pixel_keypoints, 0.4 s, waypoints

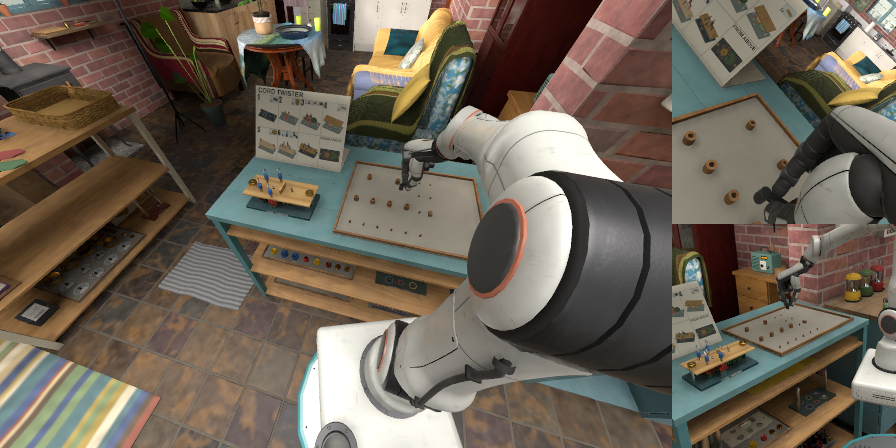R 238 -138 744, 1 59 81, -12 -80 59, 0, tips 22 51 176, 23 80 178, 9 64 88, -15 61 79, -31 59 73. Base. Head -6 51. Camera 645, 0 -62 -78

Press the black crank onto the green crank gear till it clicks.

R534384522531433520527427517t501507498i501492497m500500500r500500500l501500500 E500500
